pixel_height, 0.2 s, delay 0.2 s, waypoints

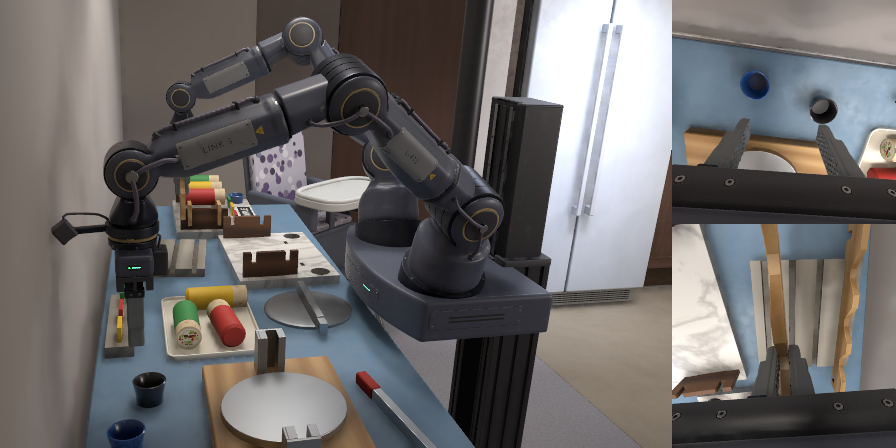R -352 401 1555, -1 100 0, -97 -1 -24, 10. L -258 418 845, 0 100 0, -31 0 95, 69. Base. Camera 590, 2 29 96, 100 -6 0

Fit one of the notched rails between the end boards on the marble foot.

R221190188500498499491 L134324172 B500500500
